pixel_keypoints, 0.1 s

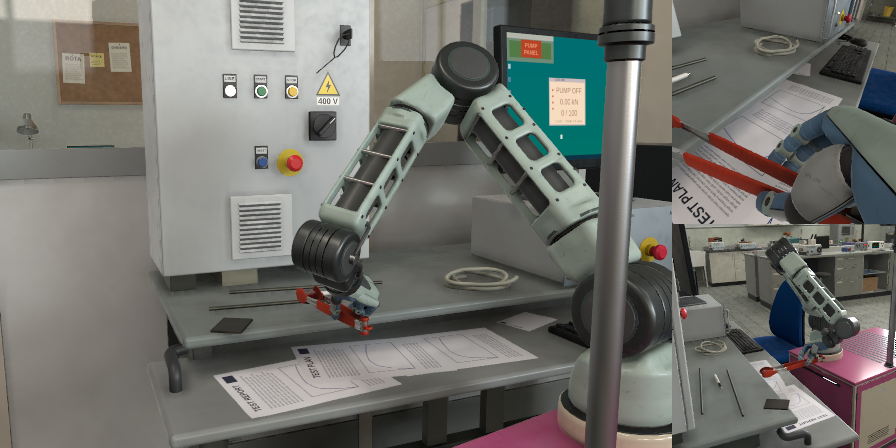R 17 155 1118, -29 72 63, 85 -10 51, 20, tips 13 22 104, 20 55 105, 5 53 105, -8 36 47, -18 35 43. Camera 1099, 0 -99 -16

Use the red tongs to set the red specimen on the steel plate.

R507554499476626495487623491t500519494i499490497m499492497r500500500l500500500
